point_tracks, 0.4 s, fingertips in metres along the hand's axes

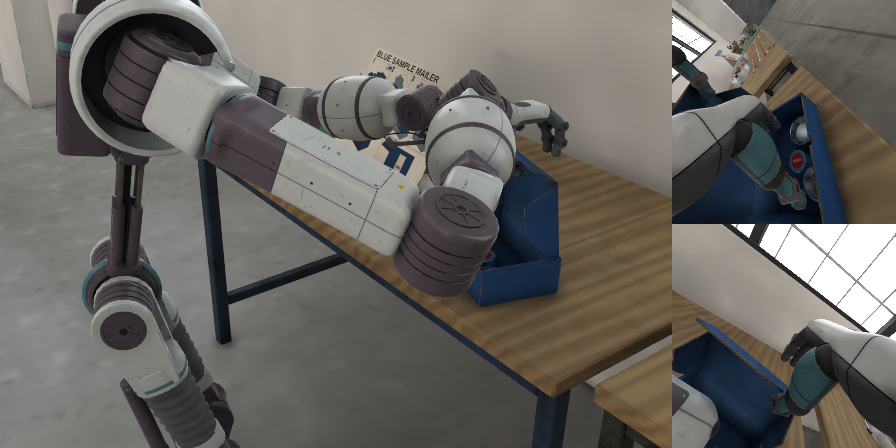R 392 -132 1648, 34 73 60, 79 -57 24, 66, tips 21 14 153, 30 101 154, 6 101 155. L 278 -15 1772, 23 78 58, -57 -37 73, 83, tips 22 12 152, 22 -128 153, 9 -54 93. Base. Camera 1741, -2 -88 -47
0: (520.5, 107.4, 1.576)
1: (516.9, 168.4, 1.637)
2: (548.7, 144.6, 1.658)
3 thumb: (0.021, 0.014, 0.153)
4 index: (0.030, 0.101, 0.154)
5 middle: (0.006, 0.101, 0.155)
10: (457.5, 169.5, 1.702)
11: (449.4, 207.1, 1.809)
12: (482.5, 224.8, 1.734)
13 thumb: (0.022, 0.012, 0.152)
14 index: (0.022, -0.128, 0.153)
15 middle: (0.009, -0.054, 0.093)
base: (0.000, 0.000, 0.000)

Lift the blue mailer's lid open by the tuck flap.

0: (520.5, 107.4, 1.576)
1: (516.8, 168.4, 1.637)
2: (548.6, 144.6, 1.658)
3 thumb: (0.021, 0.014, 0.154)
10: (466.4, 193.2, 1.713)
11: (462.6, 227.7, 1.822)
12: (491.7, 248.0, 1.742)
13 thumb: (0.021, 0.012, 0.153)
14 index: (0.022, -0.127, 0.154)
